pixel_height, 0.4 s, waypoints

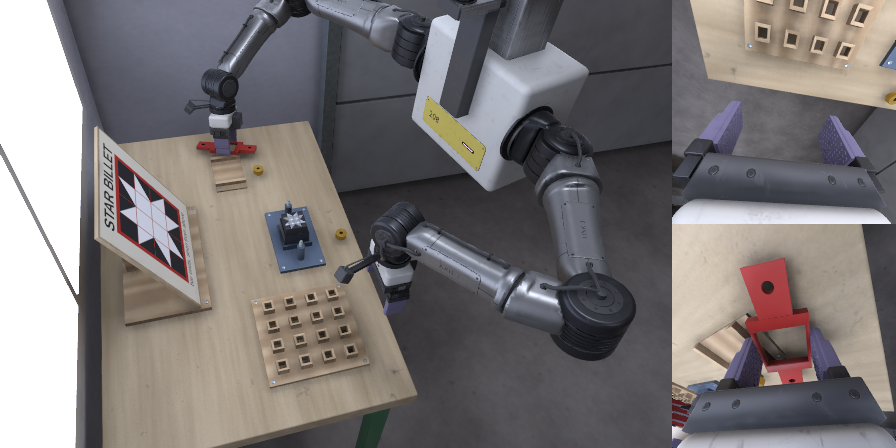R -237 1011 1181, 5 97 -22, 12 21 97, 59. L 156 877 623, 0 100 0, -28 0 96, 94. Camera 1034, 5 75 66, 100 -7 0

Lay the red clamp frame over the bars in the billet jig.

R225142029500500500490 L384285158
